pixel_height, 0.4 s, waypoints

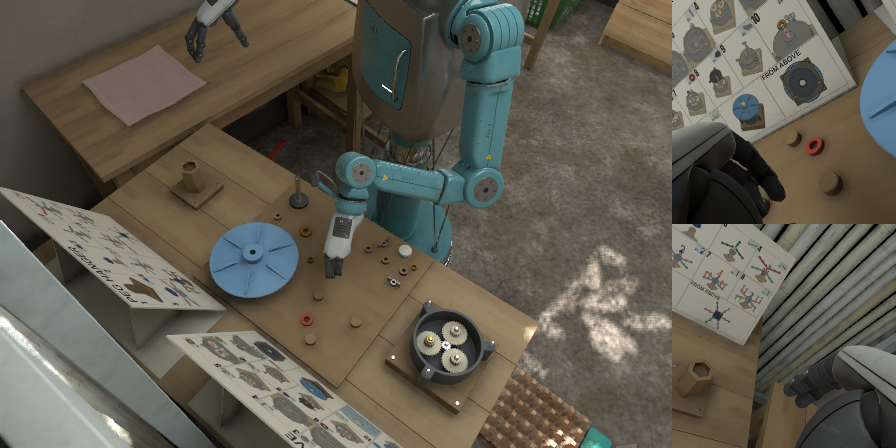R -260 662 973, 0 100 0, -88 0 -47, 96, tips 15 -12 123, 21 106 124, 4 106 125. L 7 899 535, -1 100 -6, 21 6 98, 12, tips 18 -28 106, 17 -66 108, 6 -43 74. Camera 973, 1 81 58, 100 -1 0

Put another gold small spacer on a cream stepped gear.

R220048311500500500500 L311255034502500500499t500500500i500500500m500500500
